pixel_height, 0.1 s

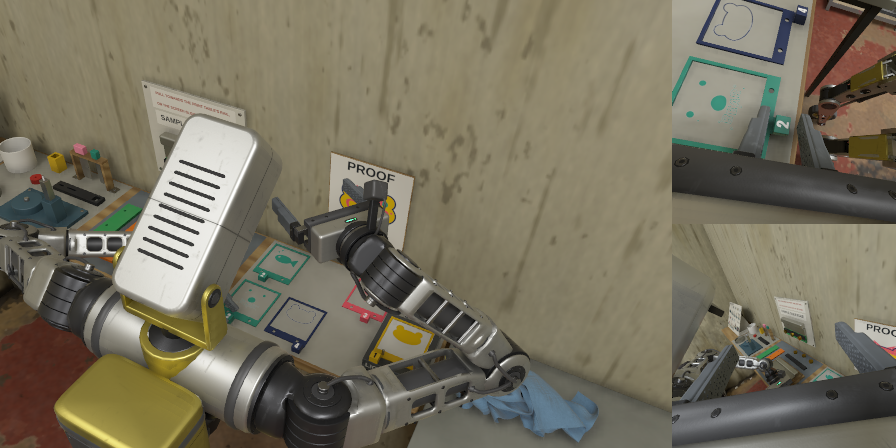R -9 526 686, -49 7 87, 87 3 49, 110. L -203 1000 861, 63 71 -31, -44 0 -90, 32. Camera 1026, 3 64 76, 100 -4 0

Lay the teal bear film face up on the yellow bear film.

R314196501 L227313021
